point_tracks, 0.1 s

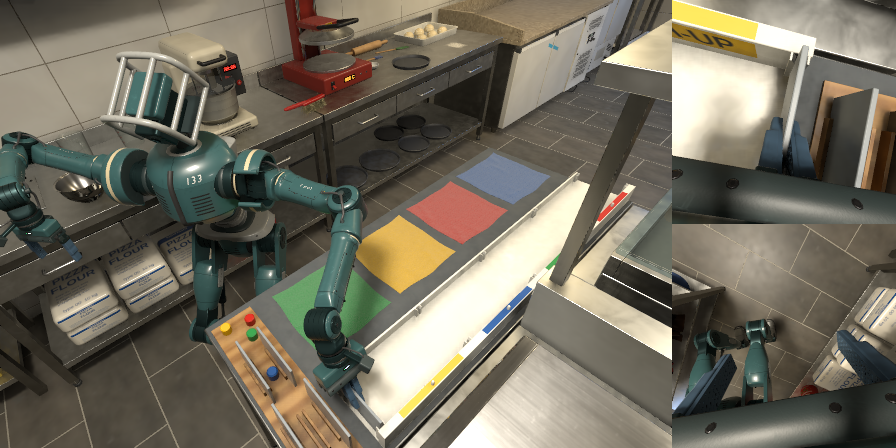R -792 89 1065, 9 75 65, -98 -5 19, 110. L 45 383 811, 35 88 33, -77 47 -44, 5. Base. Camera 876, -9 -75 -65
0: (31.9, 222.4, 0.987)
1: (77.2, 255.5, 1.053)
2: (39.2, 252.5, 1.078)
10: (336.8, 356.9, 0.772)
11: (351.5, 402.7, 0.806)
12: (360.2, 394.9, 0.817)
base: (0.000, 0.000, 0.000)

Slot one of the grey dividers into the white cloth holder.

0: (31.8, 222.5, 0.987)
1: (77.2, 255.6, 1.053)
2: (39.2, 252.6, 1.078)
10: (337.0, 357.7, 0.775)
11: (352.5, 402.7, 0.810)
12: (359.4, 396.5, 0.818)
